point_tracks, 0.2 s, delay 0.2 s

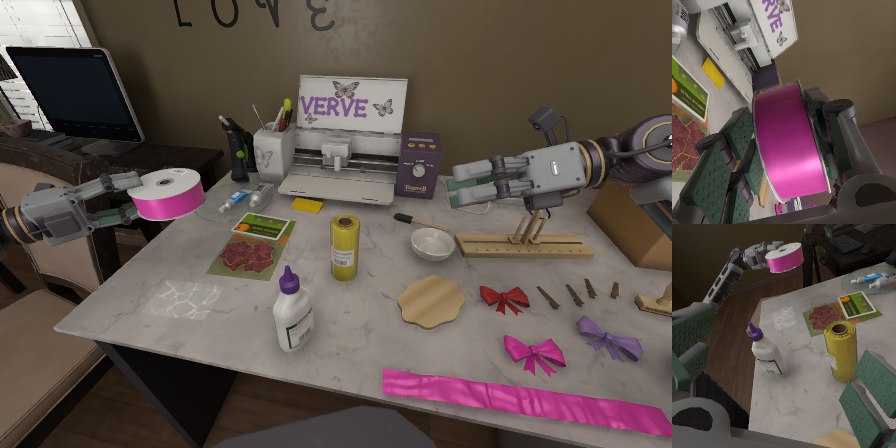R 175 -50 426, -94 18 30, 30 -2 95, 112. L -390 -58 551, 77 -37 51, 1 -81 -59, 46. Camera 513, 0 -80 -60
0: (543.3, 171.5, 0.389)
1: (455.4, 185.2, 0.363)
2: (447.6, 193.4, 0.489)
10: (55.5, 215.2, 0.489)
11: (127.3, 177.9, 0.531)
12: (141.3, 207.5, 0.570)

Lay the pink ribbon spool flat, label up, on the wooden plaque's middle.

0: (533.8, 173.3, 0.397)
1: (448.0, 170.4, 0.375)
2: (440.3, 197.8, 0.474)
10: (88.7, 201.3, 0.452)
11: (164.7, 167.0, 0.496)
12: (174.3, 191.9, 0.526)
